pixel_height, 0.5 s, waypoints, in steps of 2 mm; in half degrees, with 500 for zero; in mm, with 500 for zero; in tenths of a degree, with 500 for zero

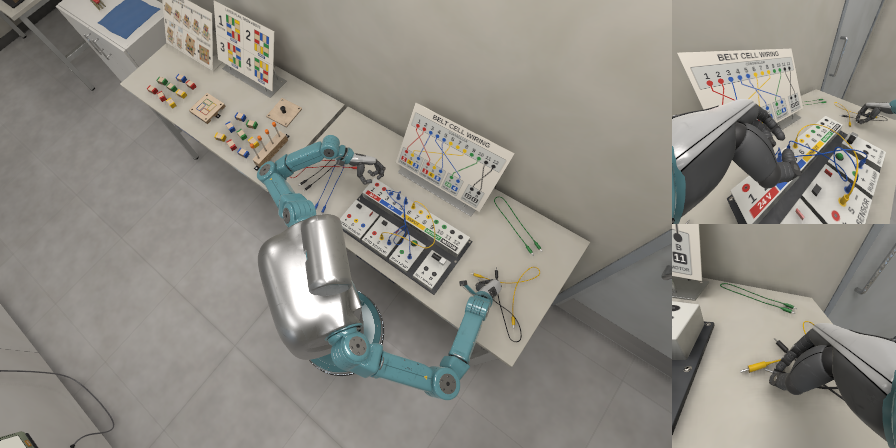R 369 1530 378, -14 91 40, 94 -1 34, 1, tips 16 35 125, 16 58 126, 7 44 65. L -20 1325 742, 31 71 -63, -90 0 -43, 9, tips 18 -30 106, 18 -64 108, 6 -44 74. Base. Camera 2387, -12 91 39, 99 13 0

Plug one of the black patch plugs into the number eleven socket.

R471293418500508501499t501508498i501492497m500500498 L374181531500500500501t500500500m500500500 B500500500
